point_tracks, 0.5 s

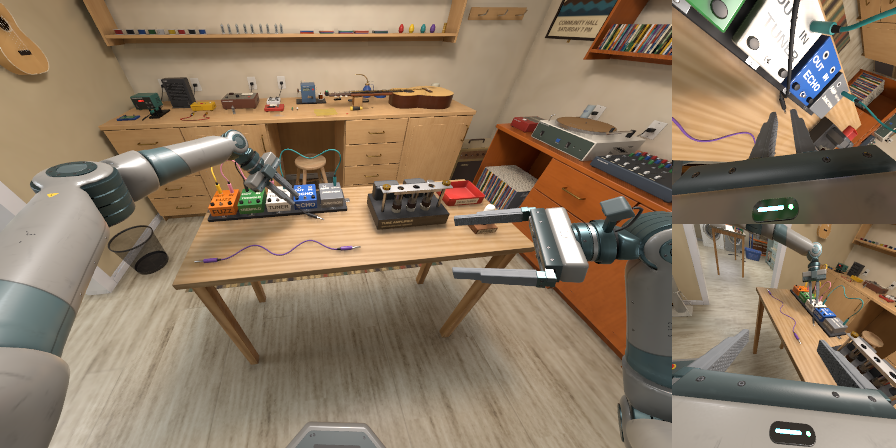R 257 42 462, -83 7 55, 34 -72 61, 128. L -158 -95 817, 56 51 66, 40 -86 33, 24. Camera 578, 0 -75 -67
0: (536.5, 242.0, 0.396)
1: (459.2, 274.2, 0.417)
2: (459.4, 218.2, 0.507)
10: (267.0, 175.5, 0.739)
11: (294.6, 192.0, 0.825)
12: (289.0, 201.9, 0.810)

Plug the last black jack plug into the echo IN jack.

0: (536.9, 242.2, 0.395)
1: (459.4, 274.5, 0.417)
2: (459.6, 218.2, 0.506)
10: (279.3, 182.6, 0.768)
11: (304.1, 199.3, 0.853)
12: (299.0, 208.7, 0.834)
